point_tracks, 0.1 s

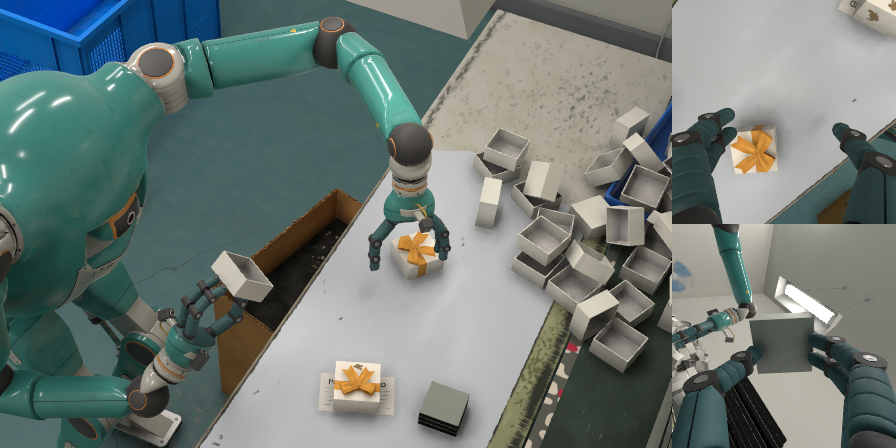R -170 109 1559, 61 -76 -23, -55 -20 -81, 50, tips 0 -32 145, 12 34 147, -12 34 146. L 130 58 1736, 3 81 59, -96 19 -22, 108, tips 0 63 145, 12 -62 147, -12 -62 147. Camera 2157, 4 -68 -73
0: (186.1, 344.9, 1.587)
1: (242.6, 293.4, 1.588)
2: (215.0, 287.3, 1.531)
3: (0.000, -0.032, 0.145)
4: (0.012, 0.034, 0.147)
5: (-0.012, 0.034, 0.146)
10: (408.4, 200.0, 1.666)
11: (373.4, 262.3, 1.722)
12: (440.7, 248.1, 1.750)
13: (0.000, 0.063, 0.145)
14: (0.012, -0.062, 0.147)
15: (-0.012, -0.062, 0.147)

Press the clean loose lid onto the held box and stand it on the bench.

0: (186.1, 344.8, 1.587)
1: (239.9, 292.8, 1.582)
2: (218.0, 287.9, 1.537)
3: (0.000, -0.020, 0.143)
4: (0.012, 0.024, 0.145)
5: (-0.012, 0.024, 0.145)
10: (416.9, 182.9, 1.702)
11: (384.1, 246.2, 1.755)
12: (447.8, 228.4, 1.791)
13: (0.000, 0.064, 0.145)
